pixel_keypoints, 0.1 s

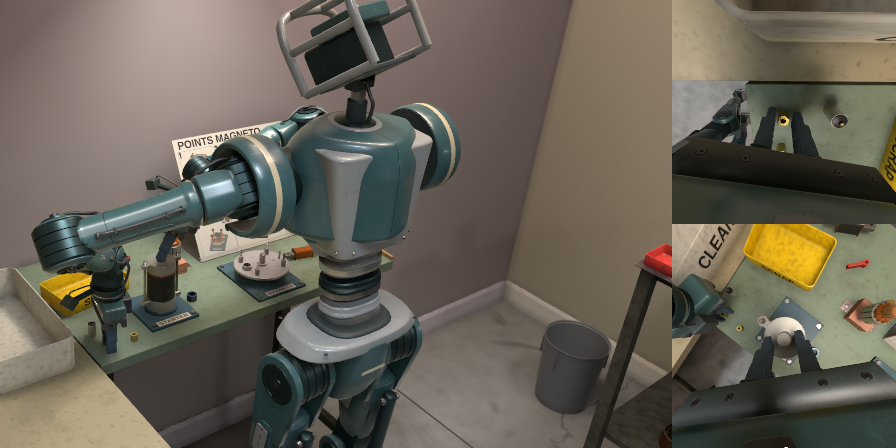R -382 60 1793, -47 79 40, -2 -46 89, 30. L -480 253 1716, -10 88 46, -47 -45 76, 22. Base. Camera 1891, 11 -88 -46

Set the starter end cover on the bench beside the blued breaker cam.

R349476501 L273605500272668500277685500 B500500500
